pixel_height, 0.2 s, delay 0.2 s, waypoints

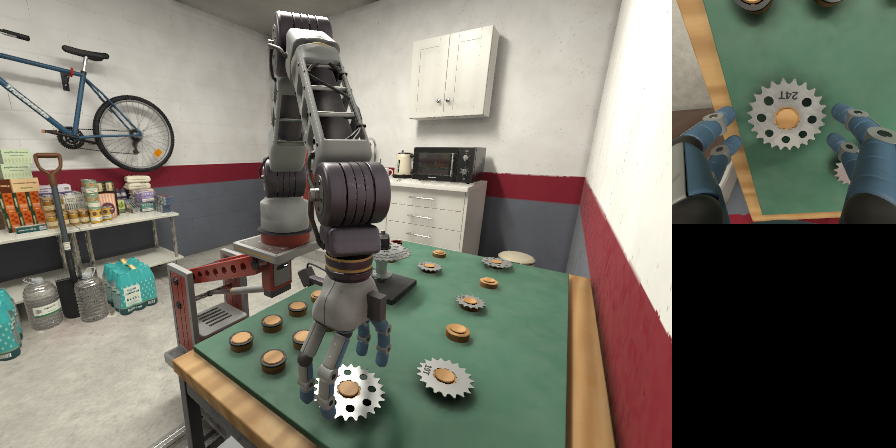R 19 303 356, 1 100 0, 65 0 76, 101, tips 18 -59 146, 18 59 146, -18 58 147, -18 -58 146. Camera 359, 0 24 97, 100 -1 0

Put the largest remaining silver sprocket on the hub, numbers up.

R348385032500507500501t500500500i500500500m500499500r500500500
